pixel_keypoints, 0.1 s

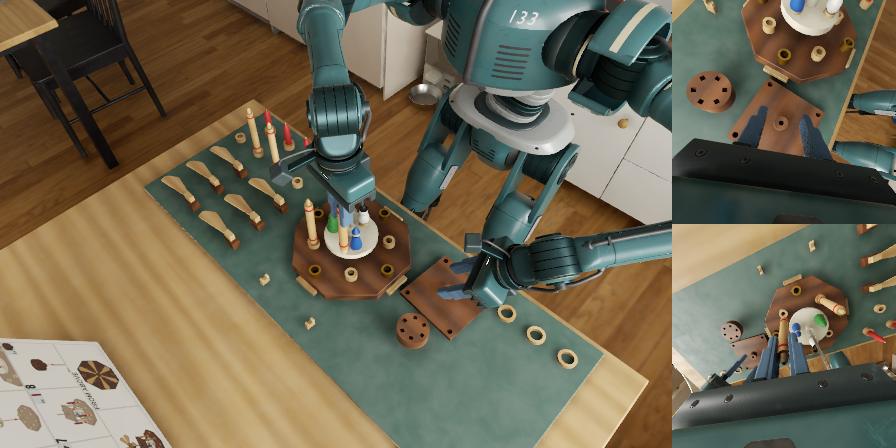R 9 -15 786, 5 61 79, -58 -63 52, 14. L 204 99 874, -49 24 84, 50 -71 50, 46. Base. Camera 833, -5 -61 -79

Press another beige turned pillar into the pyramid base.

R508434549514512549507502538 L667566500
